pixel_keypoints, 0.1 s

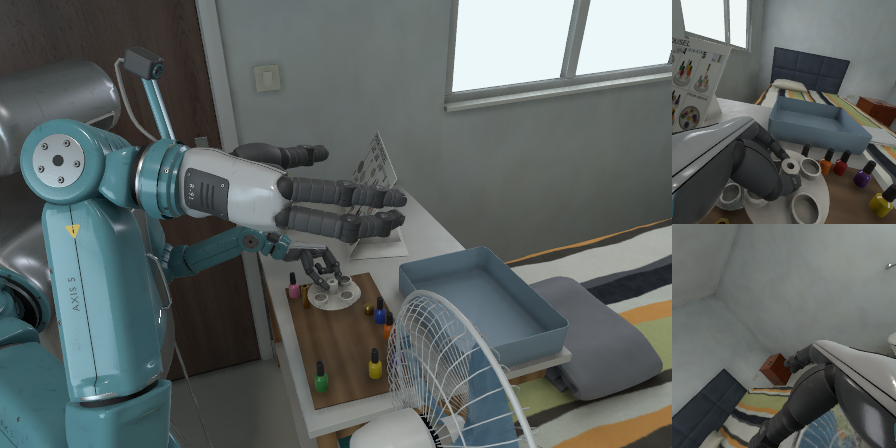R 12 -41 398, 85 -14 51, 51 46 -73, 96, tips 15 -12 123, 21 106 124, 4 106 125. L -11 142 1126, 53 82 -21, -76 35 -54, 10, tips 15 -29 124, 16 -65 125, 7 -44 66. Base. Camera 805, -5 -86 -50

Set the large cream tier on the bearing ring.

R377449500 L464500526489559533494554529t501488496i501511496m500500498 B500500500
